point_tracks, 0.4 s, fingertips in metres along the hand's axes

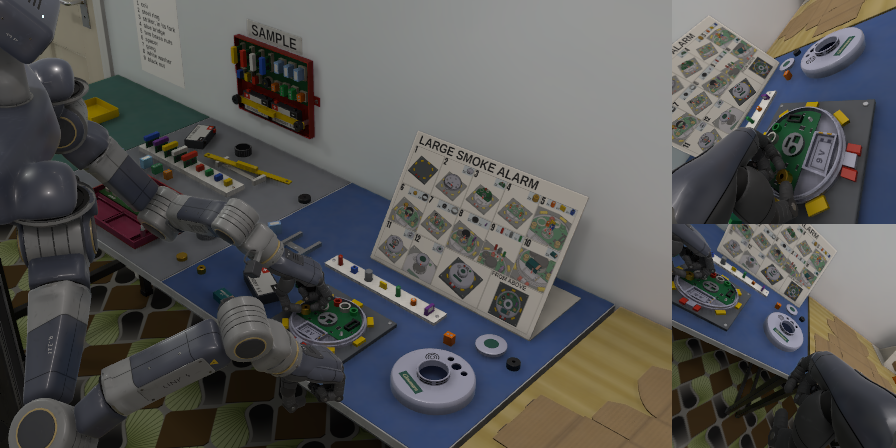R -36 276 1363, 0 85 53, 83 -30 48, 11, tips 17 28 106, 17 65 108, 6 43 74, -10 40 66, -21 39 60. L -58 170 1710, 5 85 53, -99 9 -4, 5, tips 17 -32 107, 18 -62 108, 6 -44 74, -10 -40 65, -21 -39 59. Base. Camera 1070, -1 -85 -53
0: (310.2, 341.5, 1.299)
1: (303.1, 406.1, 1.355)
2: (320.1, 398.1, 1.370)
3 thumb: (0.017, 0.028, 0.106)
4 index: (0.017, 0.065, 0.108)
5 middle: (0.006, 0.043, 0.074)
6 ring: (-0.010, 0.040, 0.066)
7 little: (-0.021, 0.039, 0.060)
10: (300.5, 259.4, 1.647)
11: (298.5, 311.3, 1.710)
12: (311.5, 310.1, 1.711)
13 thumb: (0.017, -0.032, 0.107)
14 index: (0.018, -0.062, 0.108)
15 middle: (0.006, -0.044, 0.074)
16 ring: (-0.010, -0.040, 0.065)
17 little: (-0.021, -0.039, 0.059)
base: (0.000, 0.000, 0.000)

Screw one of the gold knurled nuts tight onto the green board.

0: (310.1, 340.9, 1.300)
1: (303.1, 405.6, 1.356)
2: (320.1, 397.6, 1.371)
4 index: (0.017, 0.064, 0.107)
5 middle: (0.006, 0.044, 0.074)
10: (302.0, 259.4, 1.650)
11: (301.4, 309.7, 1.716)
12: (309.5, 313.2, 1.706)
13 thumb: (0.018, -0.040, 0.102)
14 index: (0.019, -0.055, 0.103)
15 middle: (0.006, -0.044, 0.071)
16 ring: (-0.010, -0.040, 0.063)
17 little: (-0.020, -0.039, 0.056)
